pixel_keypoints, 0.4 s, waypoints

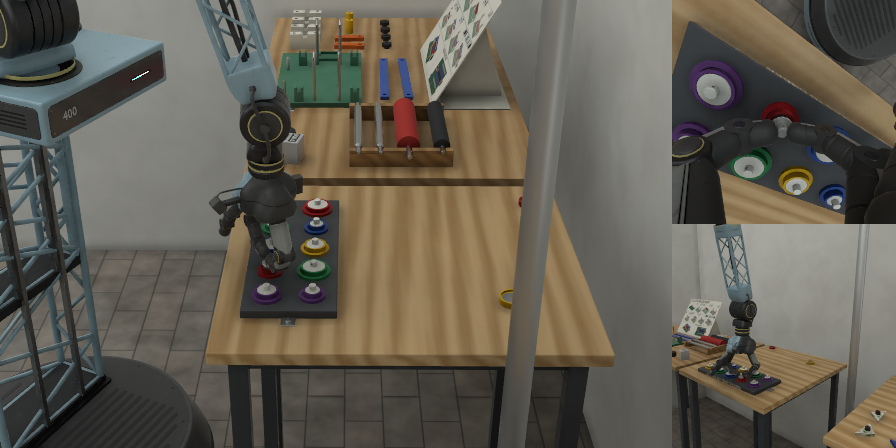R -118 62 1721, -2 85 53, -49 -47 73, 8, tips 0 -18 158, 30 115 164, 0 13 160, -30 116 164. Camera 934, 0 -87 -49

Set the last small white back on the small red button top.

R430467502435560503429551500t500502499i500501500m500499500r500500500
